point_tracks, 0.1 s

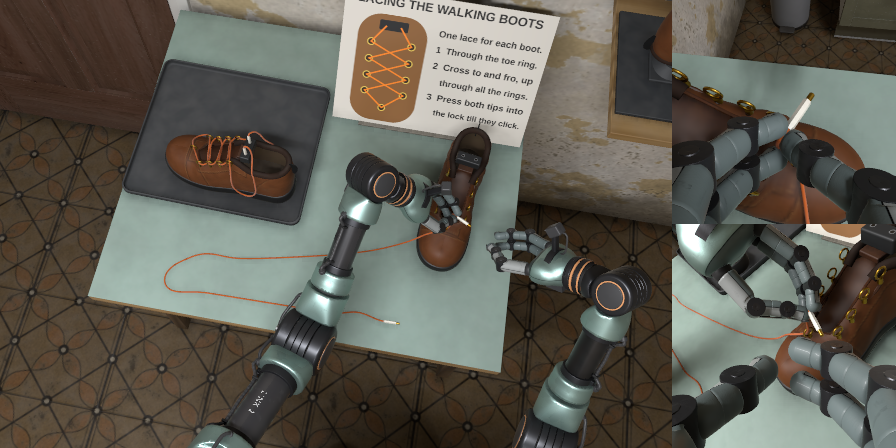R 293 38 1262, -66 -28 70, 73 -46 50, 6, tips 0 -12 145, 12 11 146, -12 11 146. L 221 -17 1356, 68 27 68, -7 95 -30, 0, tips 0 6 147, 12 -6 148, -12 -5 148. Base. Camera 2144, 1 -36 -93
0: (556.3, 266.0, 1.178)
1: (493.2, 247.9, 1.256)
2: (502.2, 240.9, 1.269)
3: (0.000, -0.012, 0.145)
4: (0.012, 0.011, 0.146)
5: (-0.012, 0.011, 0.146)
10: (411.8, 195.8, 1.274)
11: (449.2, 218.9, 1.353)
12: (449.5, 209.1, 1.359)
13: (0.000, 0.006, 0.147)
14: (0.012, -0.006, 0.148)
15: (-0.012, -0.005, 0.148)
base: (0.000, 0.000, 0.000)

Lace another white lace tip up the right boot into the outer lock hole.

0: (554.1, 266.0, 1.179)
1: (490.8, 248.2, 1.256)
2: (500.5, 240.7, 1.270)
3: (0.000, -0.013, 0.145)
4: (0.012, 0.012, 0.147)
5: (-0.012, 0.012, 0.147)
10: (410.3, 195.4, 1.274)
11: (447.7, 218.6, 1.353)
12: (448.0, 208.8, 1.359)
13: (0.000, -0.001, 0.144)
14: (0.012, 0.001, 0.145)
15: (-0.012, 0.000, 0.146)
base: (0.002, -0.003, 0.000)
